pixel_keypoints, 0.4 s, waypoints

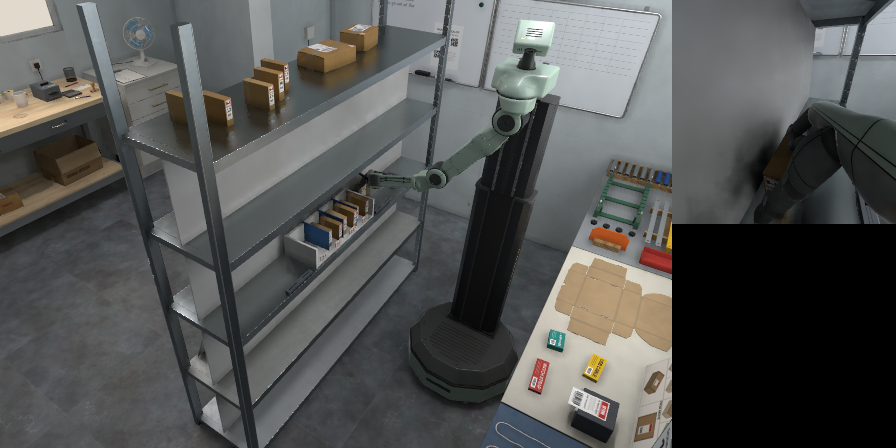R 135 -213 2623, -46 38 80, 50 -63 59, 98, tips 20 -20 145, 27 50 77, 5 145 147, -13 45 71. Base. Camera 1440, 1 -81 -58

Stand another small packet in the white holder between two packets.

R535424500520446504528433496t492520505i500499501m500489503r500500501 B500500500
